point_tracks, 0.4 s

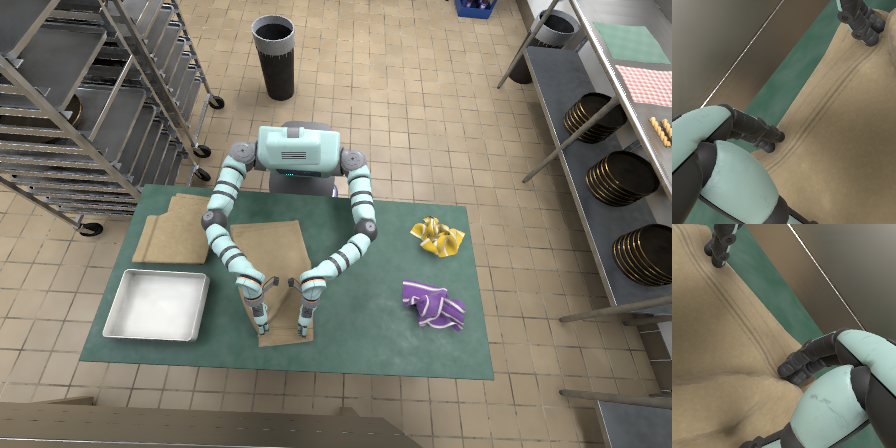R -254 340 1074, -6 43 90, 17 89 -42, 60, tips 13 3 104, 18 75 105, 3 76 105. L -113 346 1080, -7 43 90, 15 -89 44, 81, tips 13 11 103, 18 -89 104, 3 -90 106. Base. Camera 1147, 7 -43 -90
0: (258.5, 312.4, 0.966)
1: (263.3, 306.8, 1.091)
2: (265.0, 329.6, 1.057)
3: (0.013, 0.003, 0.104)
4: (0.018, 0.075, 0.105)
5: (0.003, 0.076, 0.105)
10: (302.7, 313.8, 0.972)
11: (306.4, 305.1, 1.102)
12: (300.8, 333.7, 1.058)
13: (0.013, 0.011, 0.103)
14: (0.018, -0.089, 0.104)
15: (0.003, -0.090, 0.106)
base: (0.000, 0.000, 0.000)

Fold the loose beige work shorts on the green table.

0: (258.7, 312.6, 0.969)
1: (263.4, 306.9, 1.094)
2: (265.1, 329.3, 1.061)
3: (0.013, 0.003, 0.105)
4: (0.018, 0.075, 0.106)
5: (0.004, 0.074, 0.105)
10: (302.8, 313.9, 0.975)
11: (306.6, 305.2, 1.105)
12: (301.0, 333.7, 1.061)
13: (0.013, 0.011, 0.104)
14: (0.018, -0.090, 0.104)
15: (0.004, -0.090, 0.104)
base: (0.000, 0.000, 0.001)
